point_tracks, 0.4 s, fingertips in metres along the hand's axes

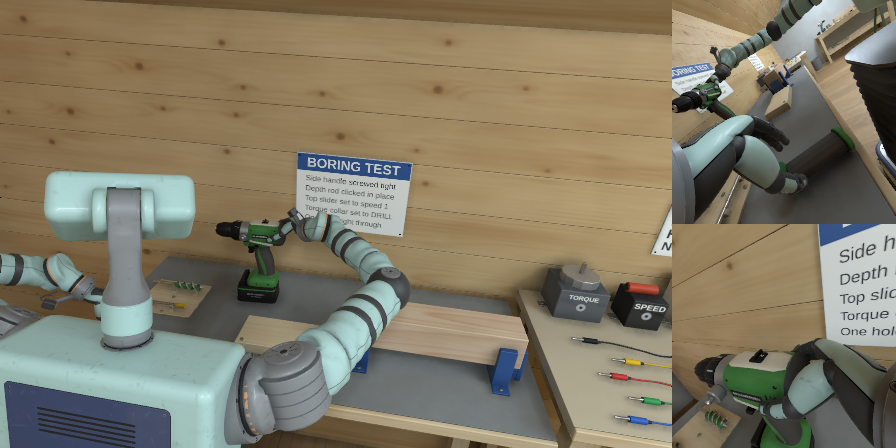R -182 30 1204, -88 41 25, 5 -43 90, 53, tips 13 9 104, 19 74 105, 5 74 105. L -536 257 1057, 23 93 27, -96 26 -8, 45, tips 13 -12 105, 18 -69 106, 3 -69 105. Base. Camera 776, 5 -90 -43
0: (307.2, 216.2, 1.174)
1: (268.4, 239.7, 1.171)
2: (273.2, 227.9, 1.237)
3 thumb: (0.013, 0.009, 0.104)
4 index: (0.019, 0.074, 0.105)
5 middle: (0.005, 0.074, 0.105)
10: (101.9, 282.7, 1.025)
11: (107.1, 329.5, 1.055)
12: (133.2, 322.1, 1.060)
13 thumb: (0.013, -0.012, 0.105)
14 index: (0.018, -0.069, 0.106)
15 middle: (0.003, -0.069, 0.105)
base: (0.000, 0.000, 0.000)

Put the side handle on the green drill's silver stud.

0: (308.2, 217.1, 1.175)
1: (270.0, 239.4, 1.178)
2: (273.7, 230.1, 1.230)
3 thumb: (0.012, 0.045, 0.094)
4 index: (0.017, 0.048, 0.101)
5 middle: (0.005, 0.058, 0.102)
10: (106.7, 293.9, 1.033)
11: (112.3, 339.9, 1.062)
12: (137.0, 333.0, 1.067)
13 thumb: (0.013, -0.012, 0.104)
14 index: (0.018, -0.067, 0.105)
15 middle: (0.003, -0.067, 0.105)
